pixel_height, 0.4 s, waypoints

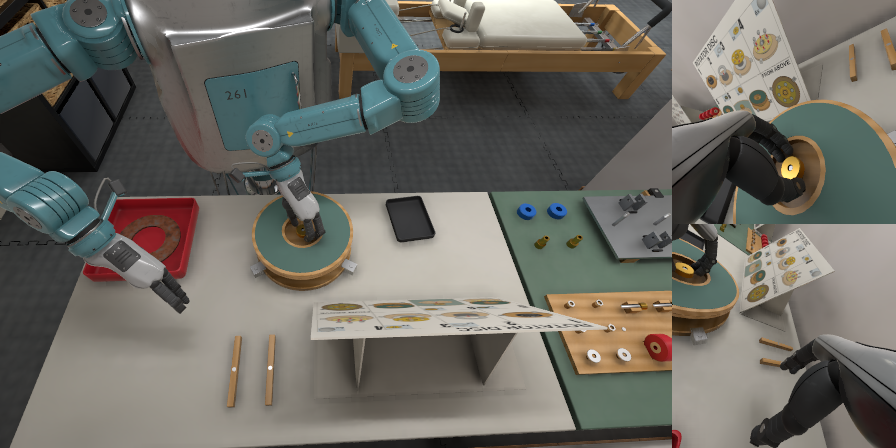R -296 593 252, 0 100 0, 84 0 -54, 84, tips 15 -3 124, 21 93 128, 4 98 125. L -53 648 423, -1 100 0, -71 -1 70, 34, tips 16 -22 124, 24 -71 125, 6 -71 125. Base. Camera 736, 3 83 56, 100 -3 0

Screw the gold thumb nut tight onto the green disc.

R162286143500500500501t500500500i500505498m500500500 L301228085500500500499t499498500i500501500m500502500 B500500500
